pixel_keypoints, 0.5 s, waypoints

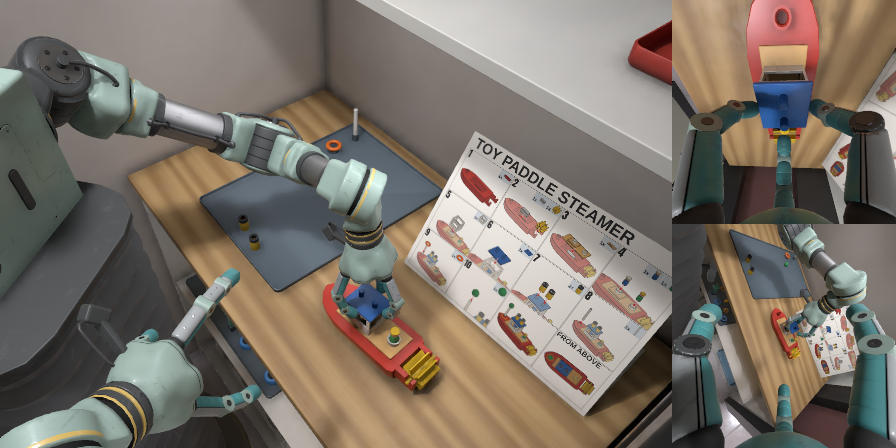R -148 132 631, 28 -23 93, 95 -7 -30, 142, tips 0 -82 147, 71 41 147, -71 41 147. L 66 136 926, 15 77 62, 32 -63 71, 55, tips 0 40 147, 33 -22 147, -24 -14 145. Base. Camera 881, -1 -67 -74

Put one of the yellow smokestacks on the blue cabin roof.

R311749500314669500436668500 L532537491546585500532647484t500506500i508498500m485491502 B500500500
